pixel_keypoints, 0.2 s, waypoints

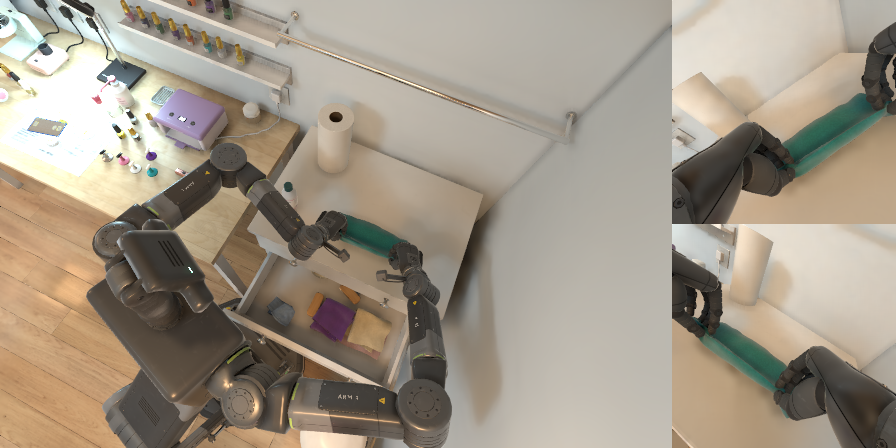R 173 104 1091, -25 19 95, 22 -94 25, 0, tips 16 40 123, 20 56 125, 5 54 123, -12 59 121, -28 53 110. L 13 30 1116, 15 33 93, -47 85 -22, 1, tips 16 -38 124, 22 -54 126, 4 -52 125, -12 -58 121, -28 -49 109. Base. Camera 1397, 5 -41 -91

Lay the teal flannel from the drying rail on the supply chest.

R569550508551565505553551508t502519492i500488495m499498499r500500500l500500500 L495501509500524508502519506t501478491i498515494m501505498r500501500l500500500 B500500500
